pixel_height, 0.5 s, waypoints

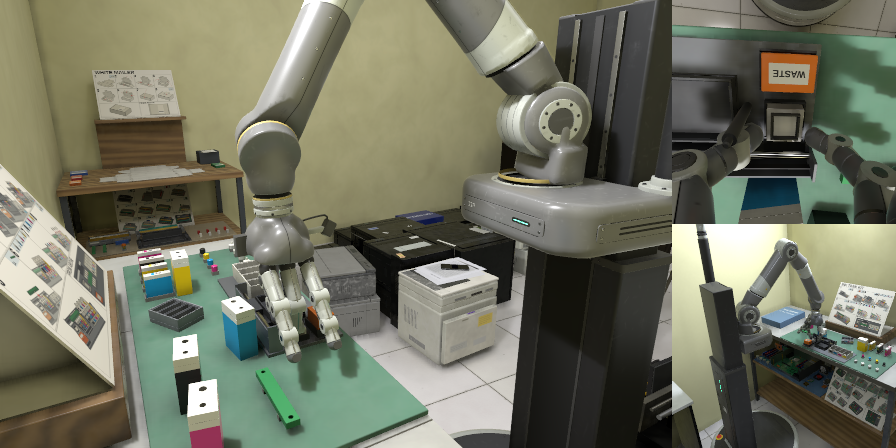R -92 347 651, 3 100 -3, 45 -4 -89, 41, tips 0 -33 176, 30 119 161, 0 31 178, -30 119 161. Camera 394, -1 28 96, 100 3 0

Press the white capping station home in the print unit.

R283307067500500500501t500500500i500504496m500500500r500504496
